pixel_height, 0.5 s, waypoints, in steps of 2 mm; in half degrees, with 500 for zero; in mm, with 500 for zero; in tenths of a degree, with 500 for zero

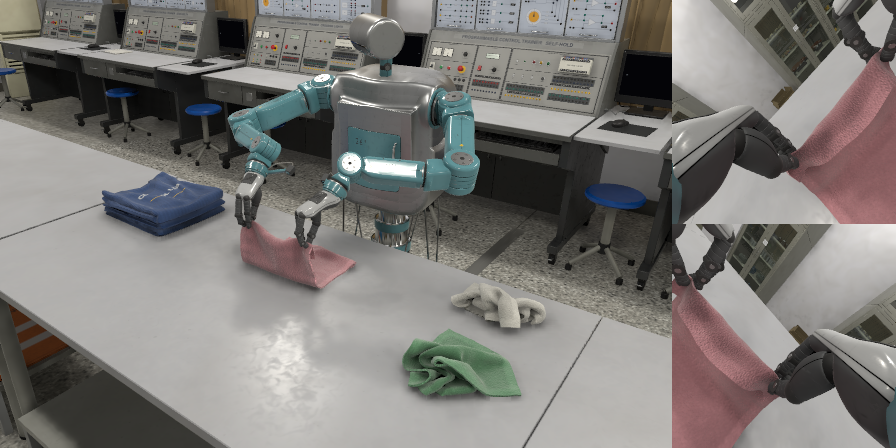R -245 657 1416, -8 98 -19, -39 -20 -90, 1, tips 17 33 125, 21 49 125, 5 48 124. L -81 657 1299, -15 98 -15, 72 21 66, 0, tips 16 -35 125, 22 -50 126, 8 -50 125. Base. Camera 1598, 0 42 91, 100 0 0

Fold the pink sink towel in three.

R235247443500500500499t503537482i497476487m500492495 L292269443502500498500t504464482i497524487m497511494 B500500500
